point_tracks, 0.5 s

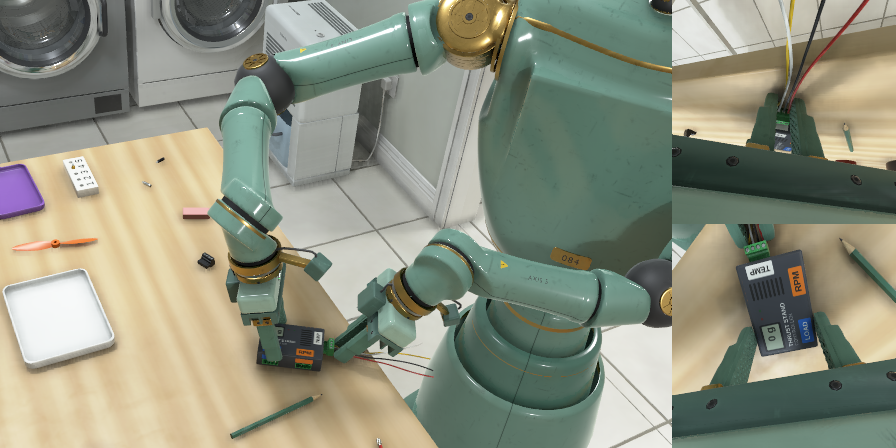R -84 153 1119, 14 79 60, -4 61 -79, 60. L 12 175 1143, -65 59 48, -2 62 -78, 15. Camera 1658, 12 -78 -62
0: (258.1, 267.9, 1.046)
1: (277.5, 312.8, 1.150)
2: (271.9, 354.1, 1.087)
10: (401.8, 300.4, 1.085)
11: (343.5, 355.6, 1.129)
12: (343.7, 337.5, 1.156)

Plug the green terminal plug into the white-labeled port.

0: (260.0, 269.9, 1.047)
1: (280.2, 317.5, 1.146)
2: (275.6, 352.2, 1.094)
10: (392.8, 300.9, 1.084)
11: (333.6, 354.0, 1.130)
12: (334.8, 336.2, 1.157)
